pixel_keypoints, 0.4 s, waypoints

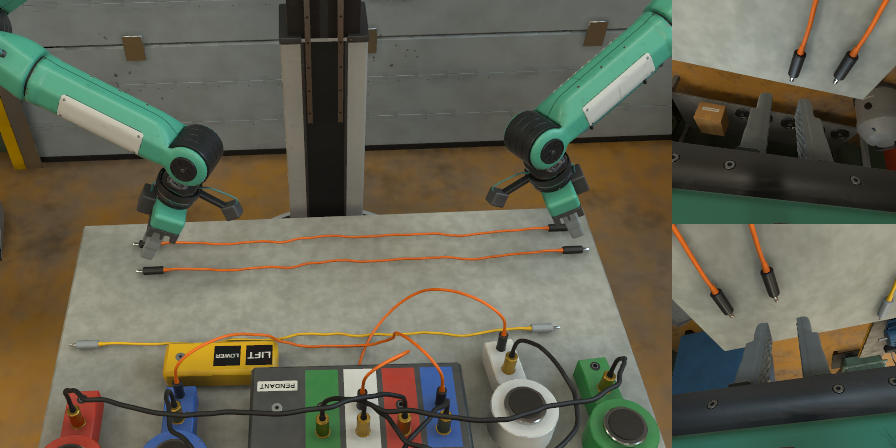R -301 33 1372, -45 64 62, 3 71 -71, 24. L 391 0 1398, 46 60 66, -8 -71 70, 22. Base. Camera 1108, 0 -68 -73

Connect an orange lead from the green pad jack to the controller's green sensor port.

R346473522318526518315555519 L711448524734497521740524521 B500500500
